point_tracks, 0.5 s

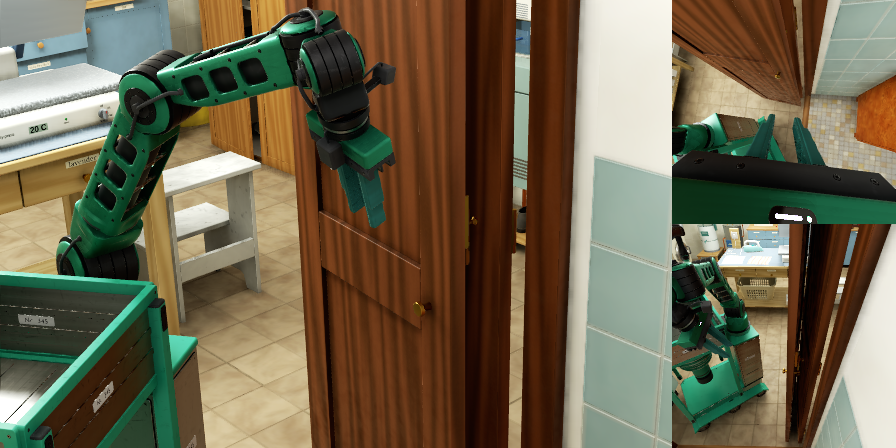R 44 -21 1617, 18 67 72, 62 49 -61, 34. Camera 1795, -4 -92 -38
0: (351.6, 148.8, 1.531)
1: (353.9, 199.7, 1.634)
2: (377.7, 217.7, 1.601)

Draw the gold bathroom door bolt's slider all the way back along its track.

0: (428.0, 167.1, 1.584)
1: (430.0, 200.6, 1.697)
2: (443.9, 224.7, 1.670)
